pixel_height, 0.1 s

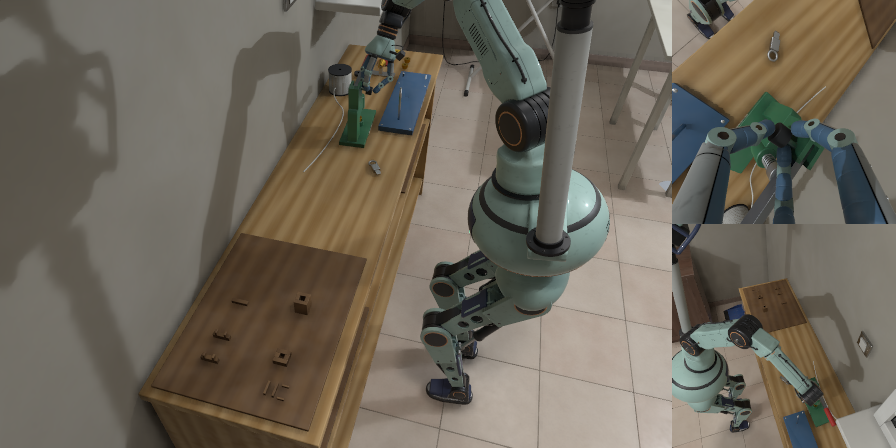R 87 831 1452, -31 86 -39, -95 -32 5, 25, tips 0 -21 146, 16 9 146, -20 11 146. Base. Camera 1018, -1 70 72, 100 2 0

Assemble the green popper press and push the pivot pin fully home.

R369085188500500500502t500500500i501500500m499501500 B500500500
